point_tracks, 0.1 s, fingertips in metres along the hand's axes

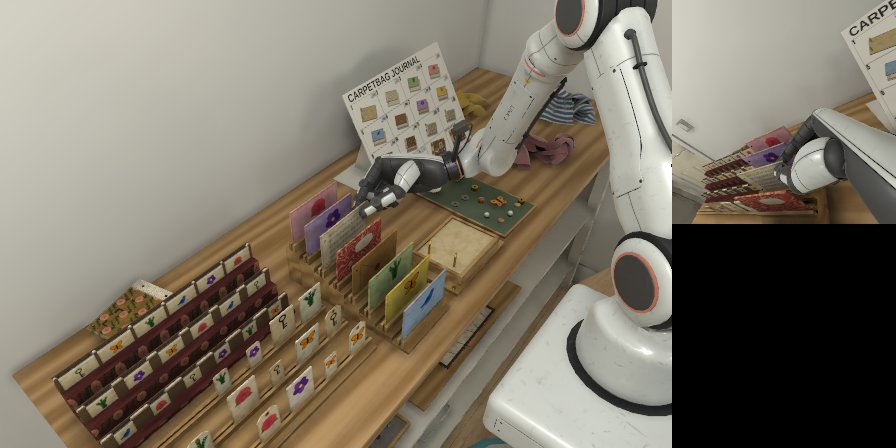R 56 -33 1073, -66 70 -27, -67 -39 63, 0, tips 21 58 176, 23 75 178, 9 61 96, -14 57 86, -30 57 78. Base. Camera 1634, -3 -76 -65
0: (398.5, 167.9, 1.105)
1: (365.5, 208.8, 1.066)
2: (358.7, 205.3, 1.079)
3 thumb: (0.021, 0.058, 0.176)
4 index: (0.023, 0.075, 0.178)
5 middle: (0.009, 0.061, 0.096)
6 ring: (-0.014, 0.057, 0.086)
7 little: (-0.030, 0.057, 0.078)
base: (0.000, 0.000, 0.000)

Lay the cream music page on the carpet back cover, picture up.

0: (398.6, 160.8, 1.093)
1: (365.3, 201.9, 1.055)
2: (358.4, 198.4, 1.067)
3 thumb: (0.026, 0.091, 0.160)
4 index: (0.030, 0.042, 0.161)
5 middle: (0.009, 0.061, 0.093)
6 ring: (-0.014, 0.058, 0.083)
7 little: (-0.030, 0.058, 0.075)
